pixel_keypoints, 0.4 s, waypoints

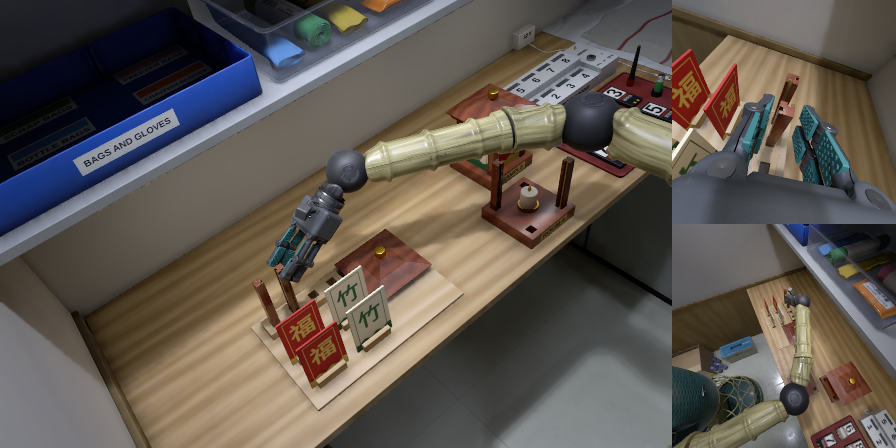R -101 86 1124, -54 83 15, -60 -50 62, 36. Camera 1901, -17 -69 -71

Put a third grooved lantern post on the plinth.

R474505504450588504436565504
